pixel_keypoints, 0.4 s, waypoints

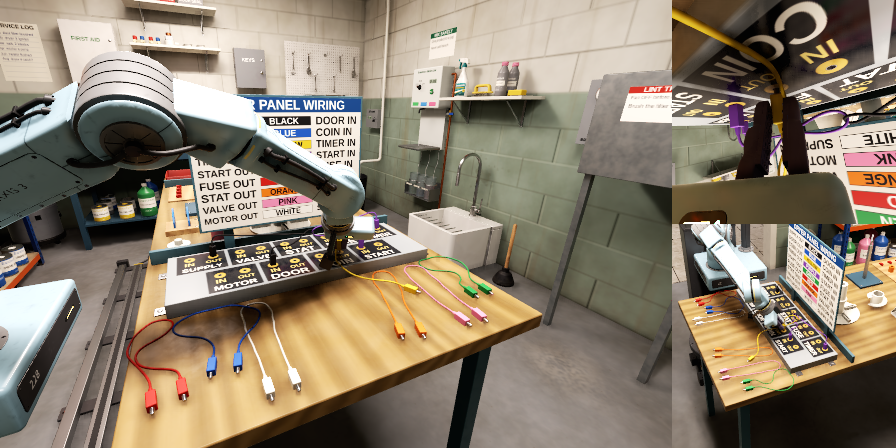R 2 46 736, -2 55 84, -100 -2 -1, 11. Base. Camera 358, 1 -94 -35

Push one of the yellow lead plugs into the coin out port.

R501499514504541512495541512 B500500500
